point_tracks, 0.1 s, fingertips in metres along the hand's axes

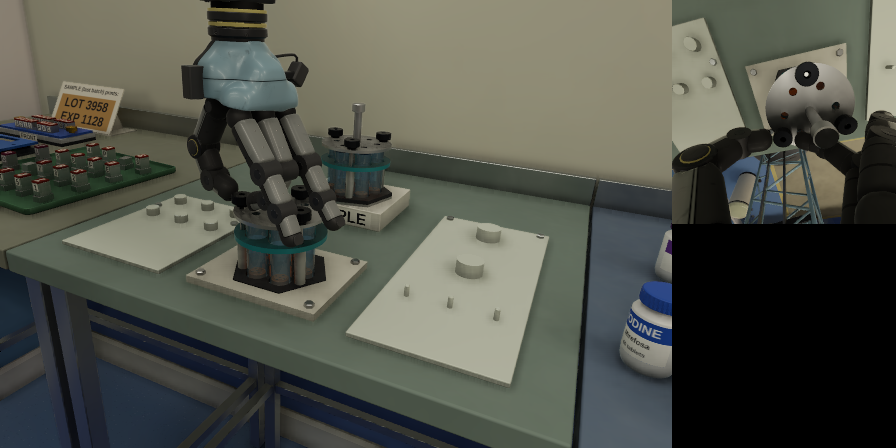R -108 -26 586, -4 93 37, 75 28 -60, 26, tips 0 -26 157, 30 113 167, 0 23 160, -30 112 167. Camera 295, 4 -93 -37
0: (238.5, 93.6, 0.541)
1: (228.7, 195.4, 0.599)
2: (254.4, 205.3, 0.572)
3 thumb: (0.000, -0.026, 0.157)
4 index: (0.030, 0.113, 0.167)
5 middle: (0.000, 0.023, 0.160)
6 ring: (-0.030, 0.112, 0.167)

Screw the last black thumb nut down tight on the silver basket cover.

0: (238.7, 93.8, 0.540)
1: (224.8, 197.1, 0.593)
2: (258.5, 204.1, 0.576)
4 index: (0.030, 0.119, 0.162)
6 ring: (-0.030, 0.124, 0.158)
